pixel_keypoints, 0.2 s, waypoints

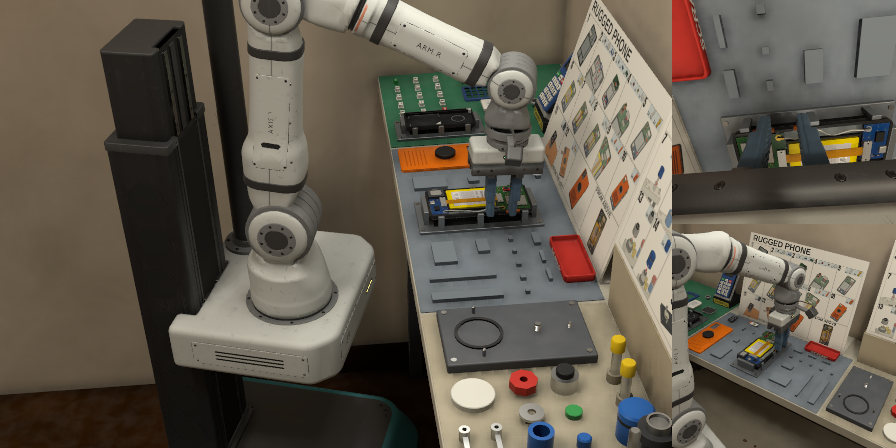R 265 -27 1636, 1 83 55, -100 3 -3, 25. Camera 930, -6 -84 -55

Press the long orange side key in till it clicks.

R669377500678474500648475500
